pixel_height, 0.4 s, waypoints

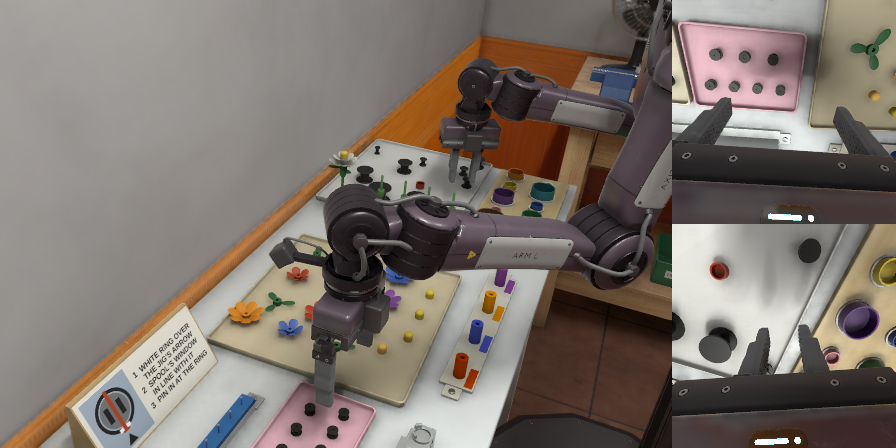R 287 593 1219, 0 100 5, 100 0 3, 30. L 38 571 621, 0 100 0, 43 0 90, 110. Base. Camera 662, 2 51 86, 100 -5 0

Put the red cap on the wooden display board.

R424168053494517501500 L345363091500500500500 B500500500
